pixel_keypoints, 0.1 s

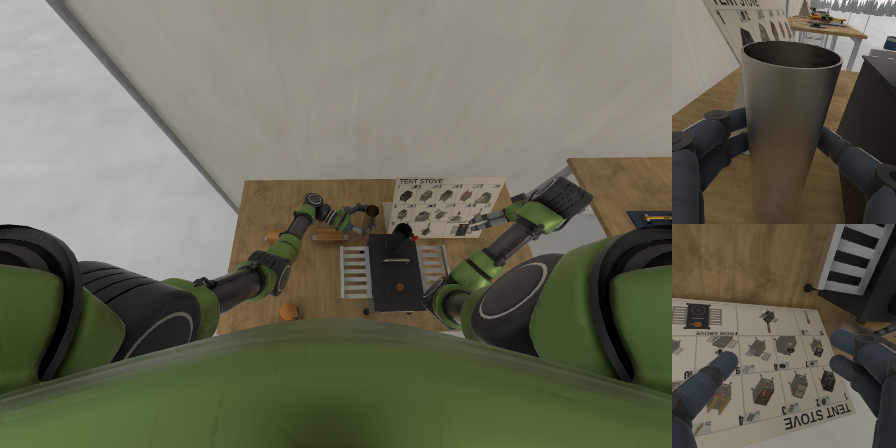R 481 -4 729, -38 29 88, -89 14 -43, 76, tips 0 -47 145, 12 46 147, -12 46 147. L 136 -22 889, 96 -7 27, 18 90 -40, 47, tips 0 32 144, 12 -32 146, -12 -32 146. Base. Head 0 66. Camera 969, 0 -41 -91

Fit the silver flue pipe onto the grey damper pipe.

R687478500655494503636500497t500500500i500500500m500501500 L504493496535499499532481493t500469489i500525492m500526493 B500500500
